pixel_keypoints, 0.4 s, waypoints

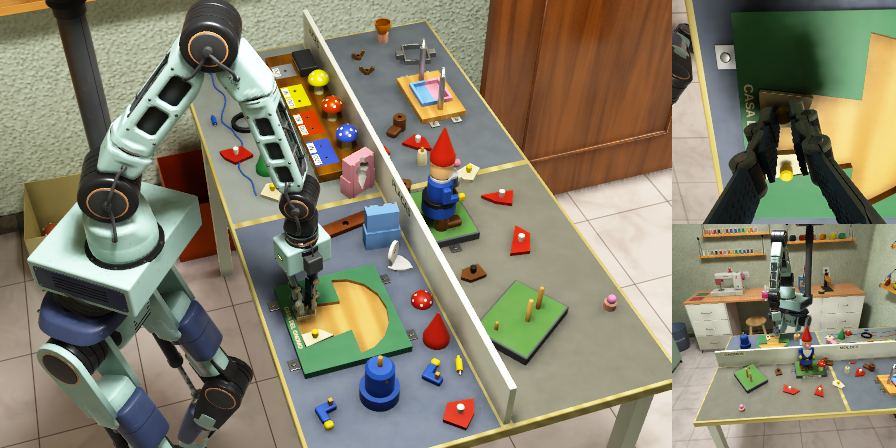R -62 156 1848, 1 73 69, 85 -36 37, 13. Base. Camera 1441, -2 -72 -69

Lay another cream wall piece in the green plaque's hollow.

R466556503464621504472615502
